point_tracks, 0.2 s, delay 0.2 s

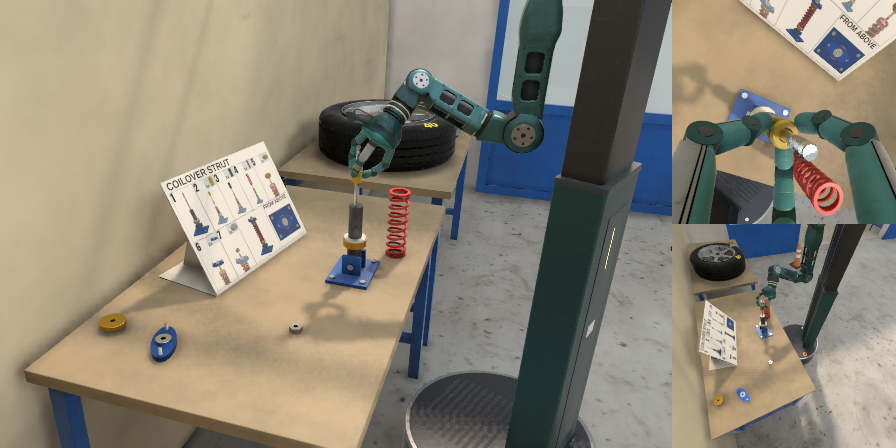R 55 -134 1423, -48 72 51, 36 -36 86, 24, tips 0 -21 153, 17 10 153, -17 10 153. Base. Camera 1450, 2 -91 -41
0: (383.3, 129.3, 1.363)
1: (354.6, 171.0, 1.404)
2: (360.5, 165.9, 1.442)
3: (0.000, -0.021, 0.153)
4: (0.017, 0.010, 0.153)
5: (-0.017, 0.010, 0.153)
base: (0.000, 0.000, 0.000)

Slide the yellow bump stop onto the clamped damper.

0: (386.1, 151.7, 1.382)
1: (355.5, 188.6, 1.431)
2: (359.3, 185.0, 1.456)
3: (0.000, -0.017, 0.151)
4: (0.014, 0.008, 0.151)
5: (-0.014, 0.006, 0.151)
